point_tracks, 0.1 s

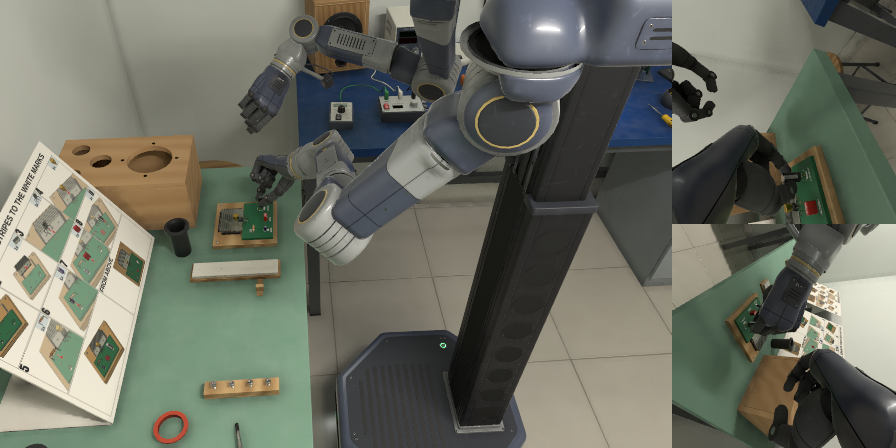R -199 -224 1254, -69 52 51, -1 69 -72, 9, tips 18 30 107, 18 64 108, 7 43 74, -10 40 66, -22 39 60. L -165 -57 1224, -58 73 37, 42 65 -63, 1, tips 15 -35 124, 16 -57 125, 6 -45 63, -10 -42 56, -22 -42 51. Base. Camera 855, 1 -72 -69
0: (280.9, 90.2, 1.193)
1: (247.9, 120.6, 1.265)
2: (246.3, 127.8, 1.244)
3: (0.018, 0.030, 0.107)
4: (0.018, 0.064, 0.108)
5: (0.007, 0.043, 0.074)
6: (-0.010, 0.040, 0.066)
7: (-0.022, 0.039, 0.060)
10: (290.2, 155.1, 1.180)
11: (262.0, 200.2, 1.218)
12: (258.9, 194.3, 1.231)
13: (0.015, -0.035, 0.124)
14: (0.016, -0.057, 0.125)
15: (0.006, -0.045, 0.063)
16: (-0.010, -0.042, 0.056)
17: (-0.022, -0.042, 0.051)
base: (0.000, 0.000, 0.000)

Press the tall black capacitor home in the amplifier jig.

0: (281.0, 90.2, 1.193)
1: (248.0, 120.6, 1.265)
2: (246.4, 127.7, 1.244)
5: (0.007, 0.044, 0.073)
6: (-0.010, 0.040, 0.065)
7: (-0.021, 0.039, 0.060)
10: (289.1, 156.0, 1.177)
11: (261.1, 200.3, 1.219)
12: (258.3, 194.5, 1.232)
13: (0.017, -0.050, 0.118)
14: (0.019, -0.042, 0.119)
16: (-0.011, -0.042, 0.057)
17: (-0.022, -0.042, 0.050)
